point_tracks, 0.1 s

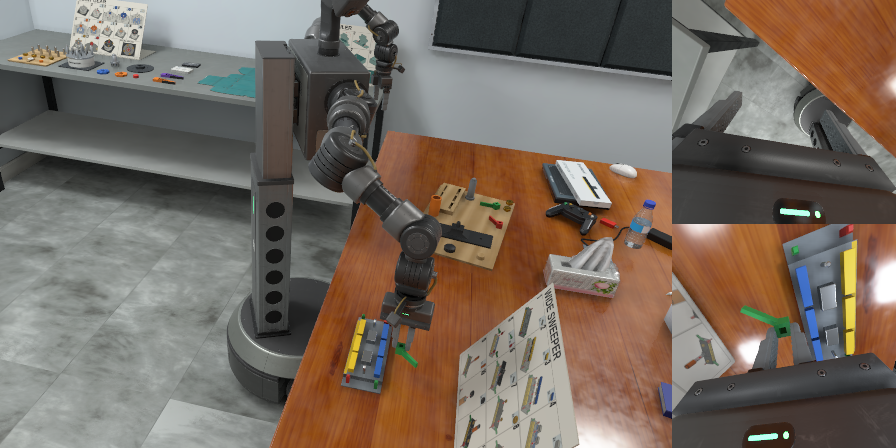R 151 273 1287, -7 85 53, -96 -20 20, 19. L 183 -507 2327, -7 85 53, 23 53 -82, 110. Base. Camera 975, 7 -85 -53
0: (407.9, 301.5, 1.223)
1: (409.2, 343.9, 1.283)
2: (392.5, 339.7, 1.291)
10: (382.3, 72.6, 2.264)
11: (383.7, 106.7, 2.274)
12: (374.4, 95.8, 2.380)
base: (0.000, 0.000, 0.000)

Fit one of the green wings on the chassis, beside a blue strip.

0: (394.6, 314.1, 1.191)
1: (392.2, 355.8, 1.253)
2: (383.4, 353.8, 1.256)
10: (382.3, 72.6, 2.264)
11: (383.7, 106.7, 2.274)
12: (374.4, 95.8, 2.381)
